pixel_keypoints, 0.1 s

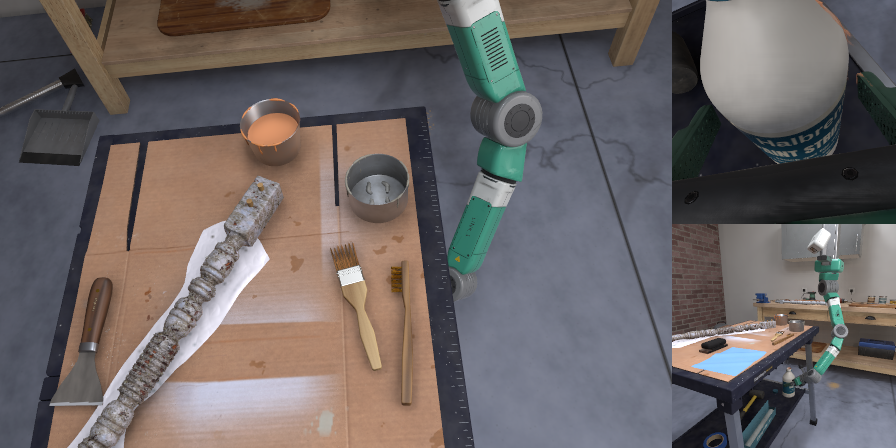R 65 151 1370, -79 14 60, 22 -84 49, 110. Camera 1664, -10 -52 -85

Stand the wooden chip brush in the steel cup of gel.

R596589474545623482552569469
